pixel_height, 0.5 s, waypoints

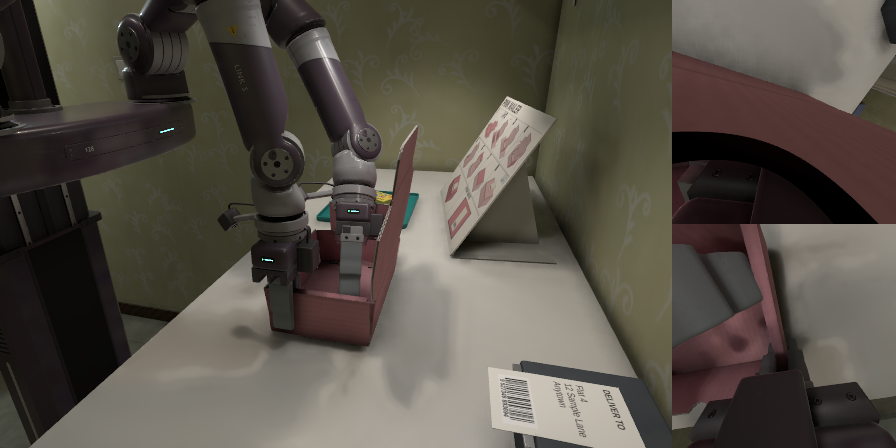R -78 335 496, -2 100 -3, -27 -4 -96, 15. L 11 316 529, -8 84 -54, 0 -55 -84, 94. Base. Camera 365, -1 37 93, 100 3 0

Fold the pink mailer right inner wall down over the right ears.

R287314029500500500499 L346293042507499499499 B500500500
